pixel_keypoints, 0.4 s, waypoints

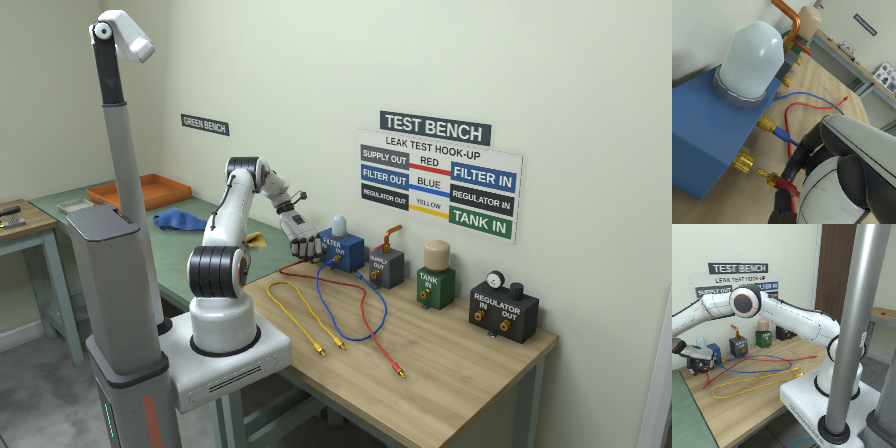R -102 138 1947, 3 93 36, 66 25 -70, 0, tips 24 52 153, 26 82 155, 9 64 89, -14 60 80, -31 59 73. Base. Camera 874, -3 -93 -37

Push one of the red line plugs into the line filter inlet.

R471509503471554503474557503t502513494i502488494m500500500r500500500l501500500 B500500500
